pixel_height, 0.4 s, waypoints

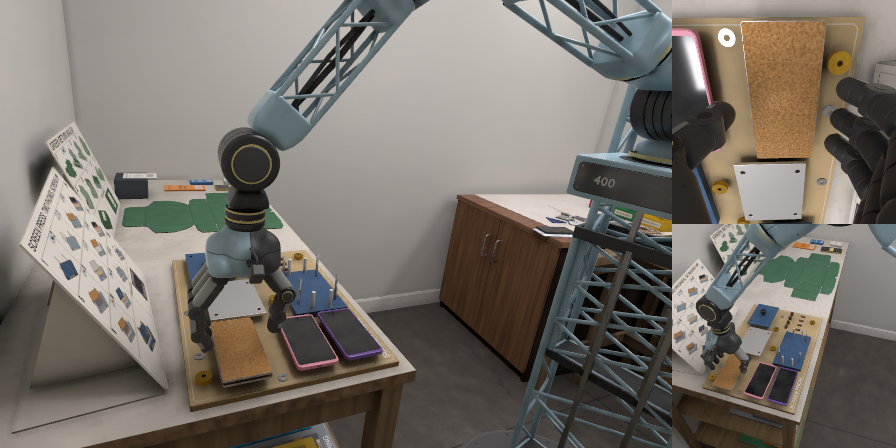R -123 389 583, -2 100 0, -94 -2 -34, 89, tips 0 -58 176, 30 54 178, 0 55 178, -30 54 178. Camera 472, 3 32 95, 100 -9 0

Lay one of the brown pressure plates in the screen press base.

R238341051499495501499t500500500i500501500m500501500r500501500
